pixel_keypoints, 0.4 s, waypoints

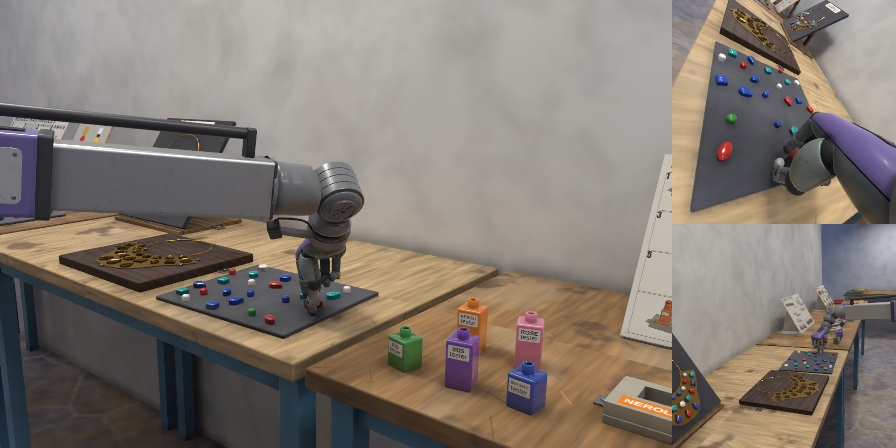R -42 130 1022, 0 98 20, -24 -20 95, 0, tips 15 37 122, 16 62 122, 6 35 84, -8 31 76, -18 32 68. Base. Camera 363, 0 -98 -21

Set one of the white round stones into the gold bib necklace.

R473507500476618497472611502t500503499i500497500m500499499r500499497l501499498
